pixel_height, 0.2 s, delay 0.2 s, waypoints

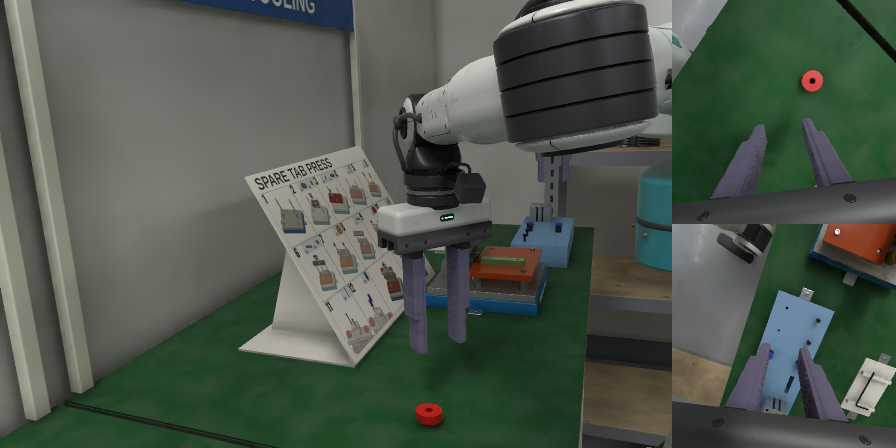R 439 193 1211, 0 100 0, -98 0 21, 34. L 107 295 668, 0 100 1, -91 0 -42, 45. Base. Camera 370, -1 22 98, 100 6 0

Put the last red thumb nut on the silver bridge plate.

R552175177501500500500 L429381049500459501500 B500500500
